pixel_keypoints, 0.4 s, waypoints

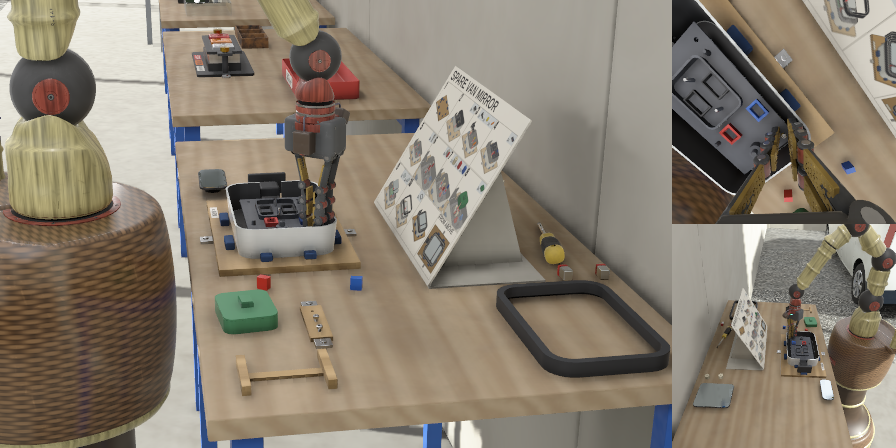R -35 -4 1812, -1 94 33, 88 17 -44, 13. Base. Camera 658, 1 -94 -33

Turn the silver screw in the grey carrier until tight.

R474392500465497493486493508 B500500500
